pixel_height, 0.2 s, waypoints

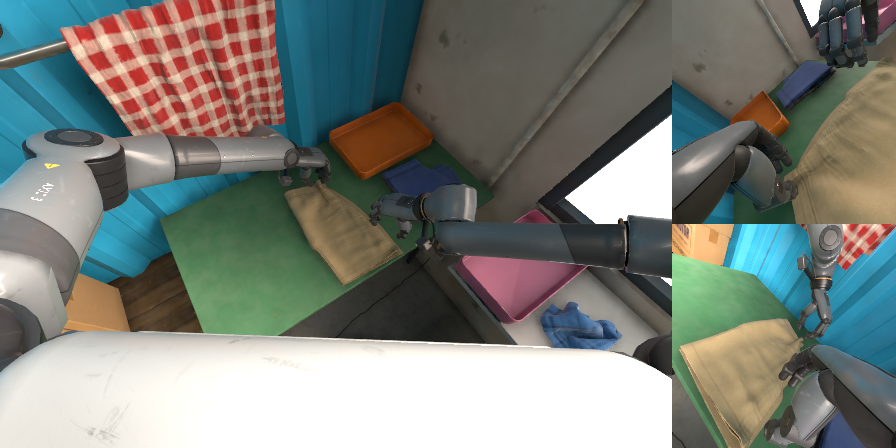R 137 660 342, -1 100 -1, -77 0 63, 56, tips 17 11 123, 27 83 125, 6 83 125, -16 83 121. L -58 681 509, 2 100 3, -88 3 -47, 20, tips 17 -29 124, 25 -65 125, 6 -65 124, -14 -65 121. Base. Head 2 62. Camera 741, 0 88 47, 100 0 0

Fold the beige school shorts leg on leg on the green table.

R387226081500500500499t500499500i500500500m500500500r500500500 L316181051500500499501t500501500i500500500m500500500r500500500 B500500500 E499499
